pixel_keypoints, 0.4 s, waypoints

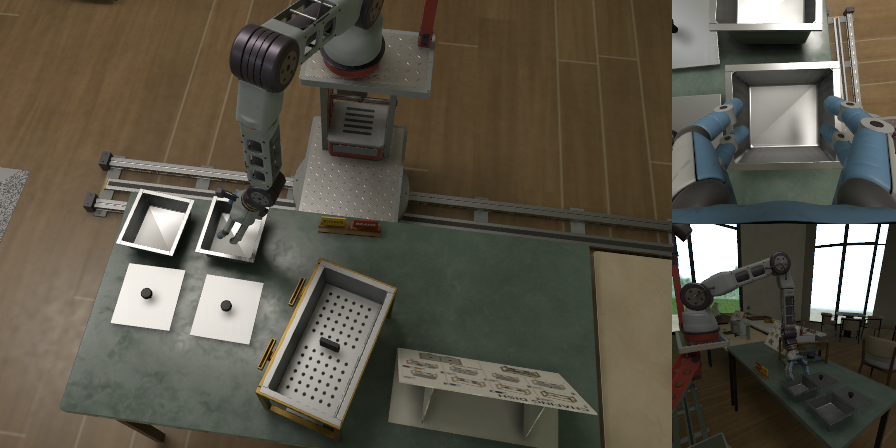R -283 -9 1691, -46 32 83, 20 -87 45, 89, tips 19 -53 147, 18 53 146, -18 53 147, -18 -53 147. Base. Camera 1607, 0 -46 -89

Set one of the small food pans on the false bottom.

R411482523391532521403477522t500500500i500500500m500500500r500500500 B500500500
